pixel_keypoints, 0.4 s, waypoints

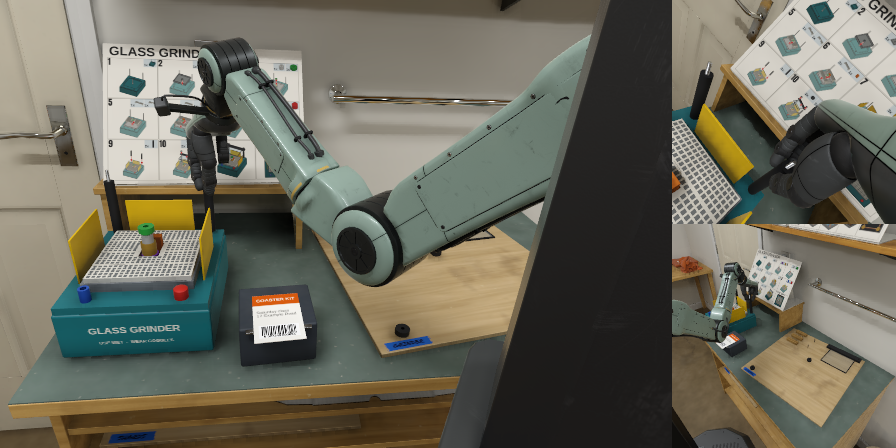R -246 -78 824, -7 89 46, -45 -44 78, 8, tips 19 42 148, 31 67 150, 8 70 150, -13 51 68. Base. Camera 509, 5 -90 -44

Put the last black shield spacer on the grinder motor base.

R367349503373444507370439499t500510497i498495498m500496498r500499500 B500500500
